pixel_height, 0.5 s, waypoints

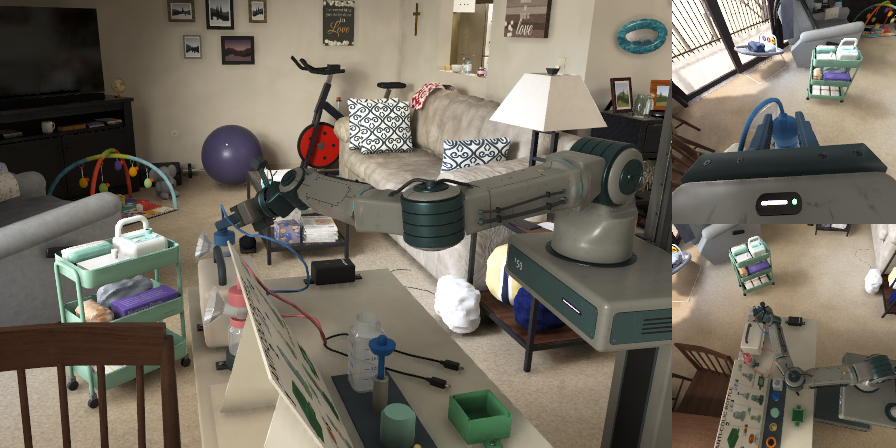R -239 424 1309, -77 47 43, 50 0 87, 32. Base. Camera 599, 0 31 95, 100 -1 0

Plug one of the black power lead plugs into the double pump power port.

R237218190500500499500 B500500500
